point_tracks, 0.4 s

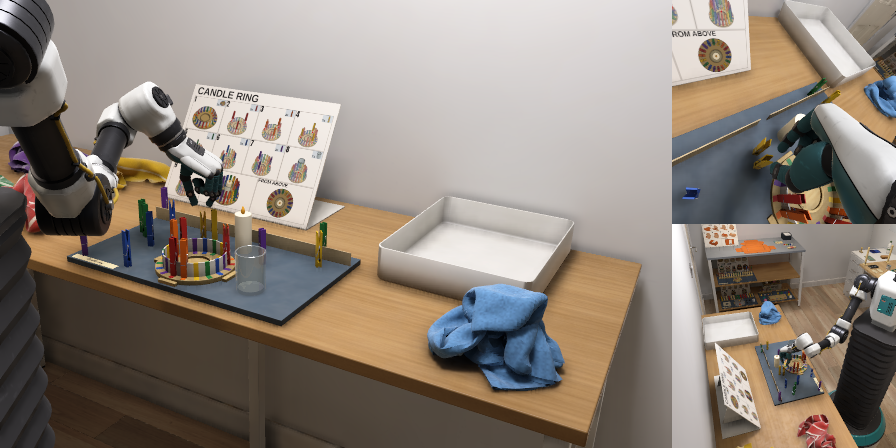R -269 -48 1419, -11 87 48, 99 7 9, 6, tips 15 32 124, 15 61 125, 7 43 74, -10 40 66, -21 39 59. Base. Camera 586, 3 -93 -36
0: (202.2, 143.9, 1.362)
1: (194.7, 198.6, 1.418)
2: (207.6, 199.5, 1.420)
3: (0.015, 0.032, 0.124)
4: (0.015, 0.061, 0.125)
5: (0.007, 0.043, 0.074)
6: (-0.010, 0.040, 0.066)
7: (-0.021, 0.039, 0.059)
base: (0.000, 0.000, 0.000)

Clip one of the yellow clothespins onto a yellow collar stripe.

0: (202.4, 148.9, 1.369)
1: (194.8, 203.2, 1.425)
2: (207.9, 204.1, 1.427)
3: (0.015, 0.031, 0.124)
4: (0.015, 0.062, 0.125)
